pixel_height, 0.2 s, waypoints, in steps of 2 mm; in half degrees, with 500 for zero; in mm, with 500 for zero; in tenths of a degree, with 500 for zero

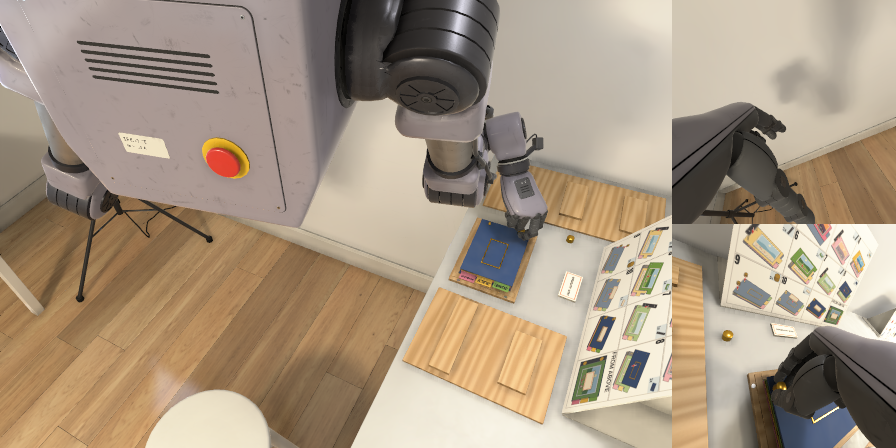R 369 835 756, 0 100 1, 35 1 -94, 8, tips 14 35 124, 21 57 125, 5 57 125, -12 43 56, -28 40 51. L -373 726 1043, 0 100 0, -28 0 -96, 96, tips 15 12 123, 26 -105 124, 5 -106 125, -16 -106 122, -40 -102 103. Base. Camera 1619, -4 73 69, 100 5 0

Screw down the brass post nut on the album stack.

R521228392499511501492t502515495i499494497m500493497r500499500l500499500 L200124446500500500500 B499500500
